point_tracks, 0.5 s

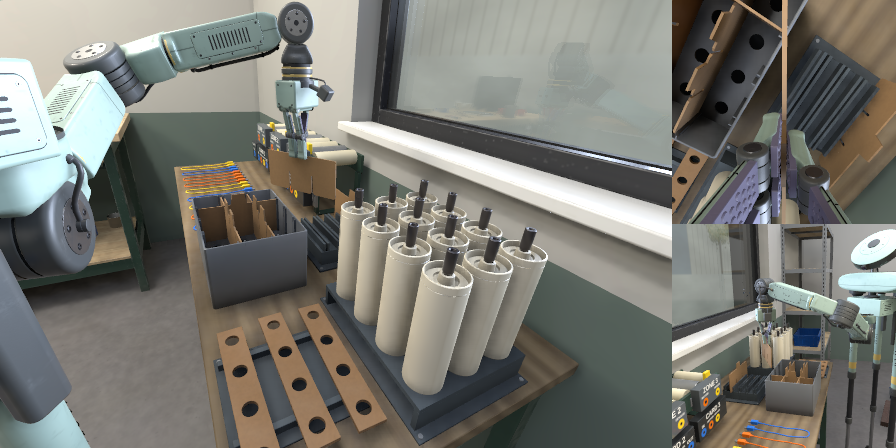R -83 -169 726, -2 90 44, 53 -37 76, 2. Base. Camera 403, 5 -90 -44
0: (296.8, 93.2, 0.673)
1: (295.8, 150.5, 0.717)
2: (301.7, 148.6, 0.734)
base: (0.000, 0.000, 0.000)

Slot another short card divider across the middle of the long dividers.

0: (272.1, 93.1, 0.650)
1: (275.3, 152.2, 0.695)
2: (278.4, 150.1, 0.713)
